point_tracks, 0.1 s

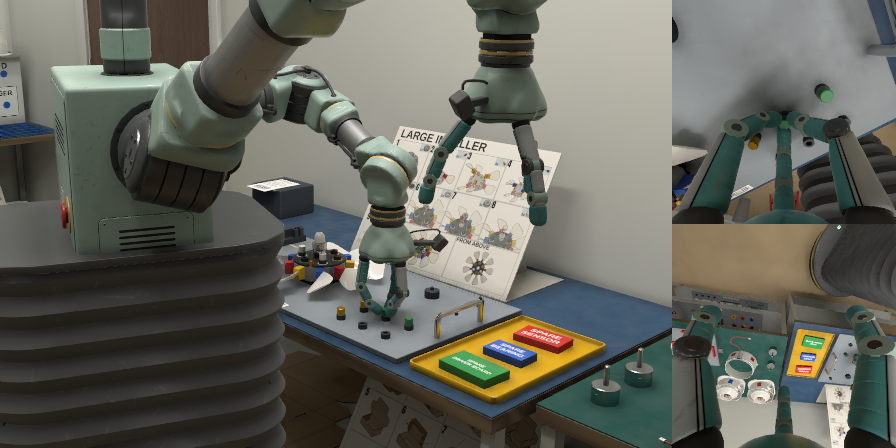R 186 -32 1011, 0 96 27, -36 -26 90, 142, tips 0 -82 147, 71 41 147, -71 41 147. L 86 143 1518, 0 96 27, 53 23 -82, 9, tips 0 13 146, 10 -6 146, -11 -6 146. Base. Camera 584, 0 -96 -27
0: (502.9, 90.4, 0.979)
1: (536.5, 212.3, 0.939)
2: (462.8, 180.0, 1.084)
3: (0.000, -0.082, 0.147)
4: (0.071, 0.041, 0.147)
5: (-0.071, 0.041, 0.147)
10: (386.4, 239.1, 1.486)
11: (389.8, 308.2, 1.506)
12: (380.3, 303.2, 1.529)
13: (0.000, 0.013, 0.146)
14: (0.010, -0.006, 0.146)
15: (-0.011, -0.006, 0.146)
base: (0.000, 0.000, 0.000)

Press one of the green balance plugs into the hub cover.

0: (502.7, 90.3, 0.979)
1: (536.5, 212.1, 0.938)
2: (462.7, 180.0, 1.084)
10: (386.1, 239.1, 1.486)
11: (388.0, 307.5, 1.510)
12: (381.4, 303.9, 1.526)
13: (0.000, 0.001, 0.140)
14: (-0.004, 0.002, 0.138)
15: (0.003, 0.002, 0.138)
